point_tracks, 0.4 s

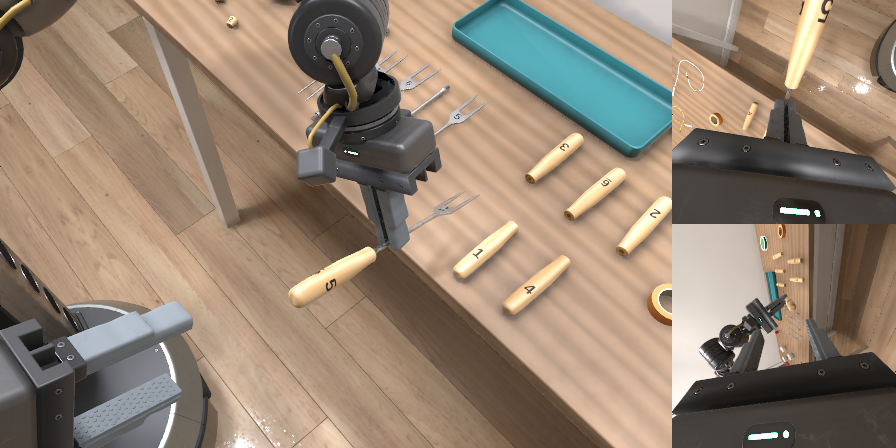R -115 90 418, 68 -26 68, -24 80 54, 59. L 55 9 608, 25 78 57, -73 -23 64, 4. Camera 664, -5 -54 -84
0: (-32.4, 449.0, 0.336)
1: (168.5, 314.8, 0.397)
2: (157.7, 396.8, 0.440)
10: (364.3, 123.5, 0.540)
11: (381.9, 228.9, 0.616)
12: (401.2, 234.8, 0.601)

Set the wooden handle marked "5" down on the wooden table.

0: (-97.6, 465.8, 0.308)
1: (128.5, 318.1, 0.369)
2: (121.3, 405.2, 0.412)
10: (430.0, 96.4, 0.590)
11: (434.5, 178.1, 0.686)
12: (450.2, 184.4, 0.676)
